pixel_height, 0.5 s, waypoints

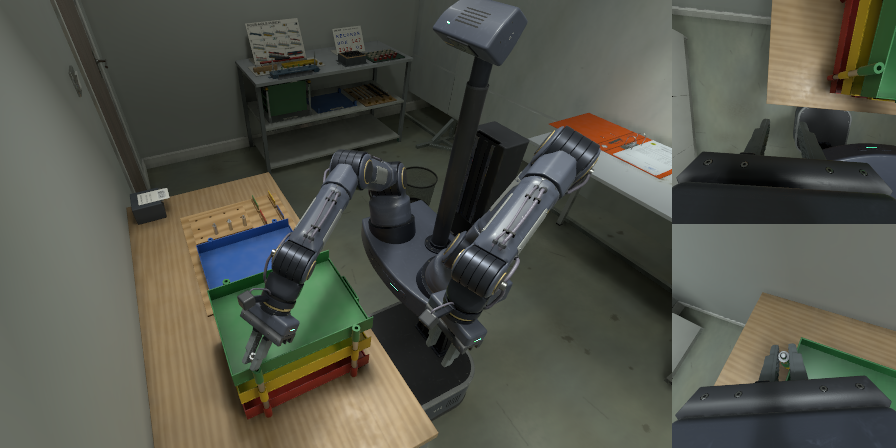R -168 714 407, -39 78 -49, -78 0 63, 13. L 214 698 420, -13 99 -7, -44 0 90, 40. Base. Camera 977, 0 65 76, 100 0 0

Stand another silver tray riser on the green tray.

R252361254500500500487 L439349280500500500500 B500500500
